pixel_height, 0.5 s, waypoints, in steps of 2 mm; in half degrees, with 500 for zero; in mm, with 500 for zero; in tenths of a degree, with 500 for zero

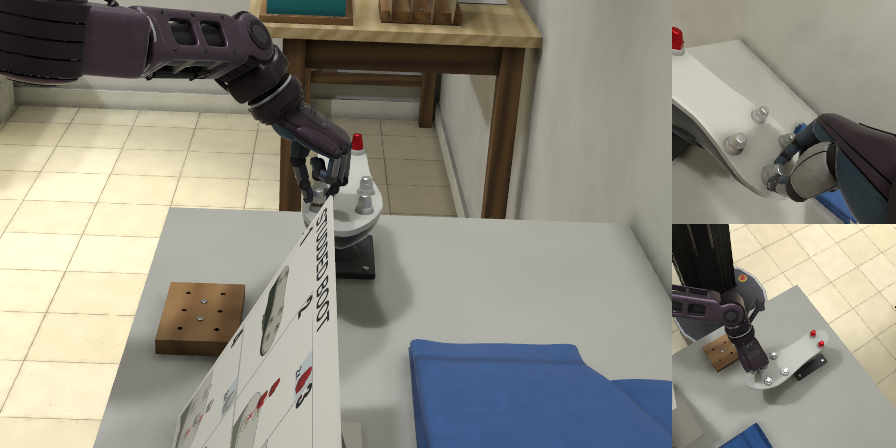R 3 530 1203, 0 100 0, 100 0 0, 4, tips 11 27 105, 14 49 106, 5 38 58, -8 34 53, -18 33 47. Base. Camera 1499, 2 43 90, 100 -4 0

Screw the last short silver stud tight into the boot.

R319192485500500500507t502495500i498505500m500500499r500500500l501500499 B500500500
